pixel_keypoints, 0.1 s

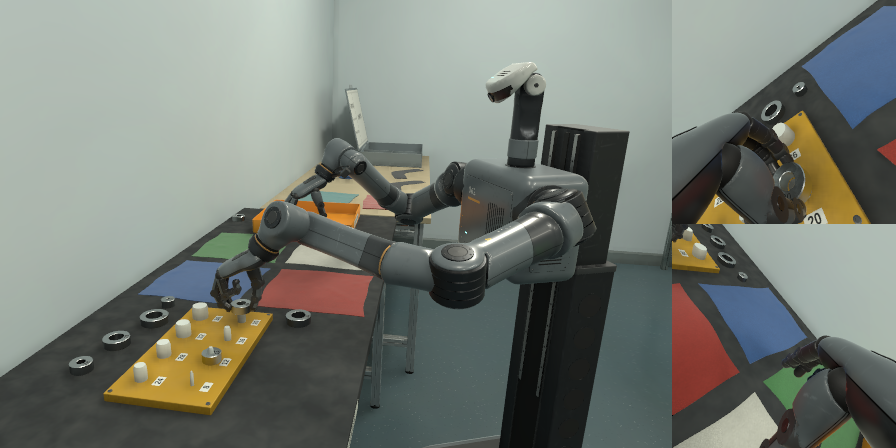R -90 -10 1450, -2 96 28, -98 5 -22, 96, tips 17 -13 122, 29 106 124, 6 107 125, -18 107 121. L -208 170 1064, -2 96 29, 100 5 -8, 35, tips 17 -16 123, 25 -68 125, 6 -67 124, -14 -43 56. Base. Camera 523, 2 -96 -28

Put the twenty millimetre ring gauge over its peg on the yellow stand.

R468433500 L401545504412623504394622503t503477495i499512496m500509496r500500500 B500500500
